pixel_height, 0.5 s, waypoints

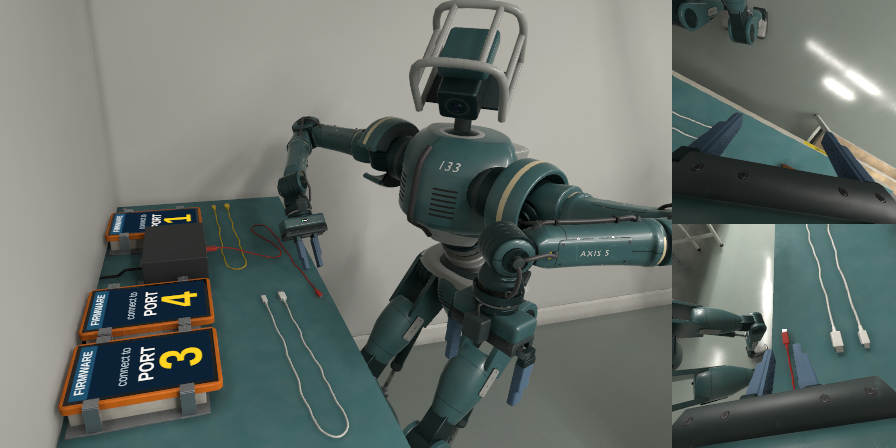R -35 601 1097, 29 76 -58, -90 1 -44, 26. L 240 503 599, 0 100 0, 57 0 -82, 110. Base. Camera 666, 2 41 91, 100 -4 0

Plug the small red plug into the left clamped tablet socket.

R317286020500503500500 L481371162
